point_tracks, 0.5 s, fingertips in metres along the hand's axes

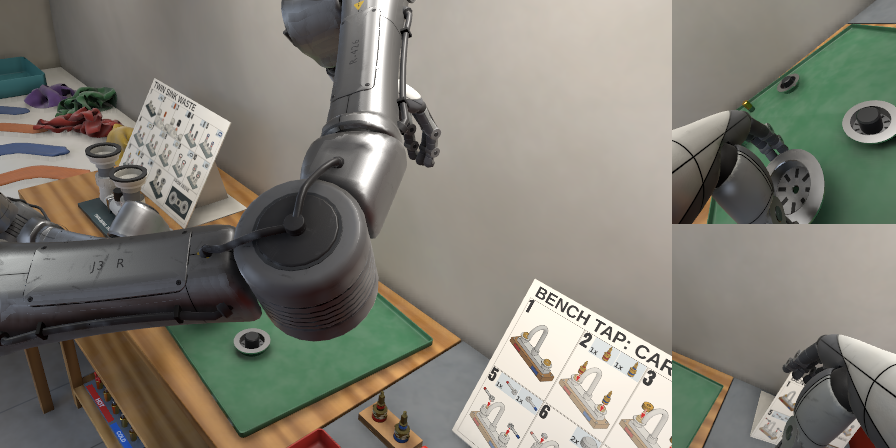R 62 -89 843, -5 86 51, 88 -20 42, 104, tips 9 -10 133, 25 112 135, 7 113 135, -11 113 131. L -270 151 1248, -3 85 53, -79 30 -54, 83, tips 10 -1 134, 26 -100 136, 7 -100 135, -11 -47 61. Base. Camera 843, 5 -86 -51
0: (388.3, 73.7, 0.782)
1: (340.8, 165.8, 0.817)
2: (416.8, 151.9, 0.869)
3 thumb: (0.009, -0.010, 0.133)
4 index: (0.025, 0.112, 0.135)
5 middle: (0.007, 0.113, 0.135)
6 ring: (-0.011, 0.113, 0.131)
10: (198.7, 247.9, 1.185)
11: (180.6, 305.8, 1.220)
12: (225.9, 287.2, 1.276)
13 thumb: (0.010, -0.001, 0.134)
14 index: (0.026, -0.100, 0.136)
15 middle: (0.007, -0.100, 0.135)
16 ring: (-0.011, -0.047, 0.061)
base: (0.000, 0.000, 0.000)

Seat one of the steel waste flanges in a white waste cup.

0: (388.3, 73.7, 0.782)
1: (340.8, 165.7, 0.817)
2: (416.8, 151.9, 0.870)
10: (202.1, 195.7, 1.236)
11: (187.2, 252.9, 1.267)
12: (221.7, 238.5, 1.324)
13 thumb: (0.010, -0.008, 0.135)
14 index: (0.026, -0.097, 0.137)
15 middle: (0.007, -0.096, 0.135)
16 ring: (-0.011, -0.046, 0.061)
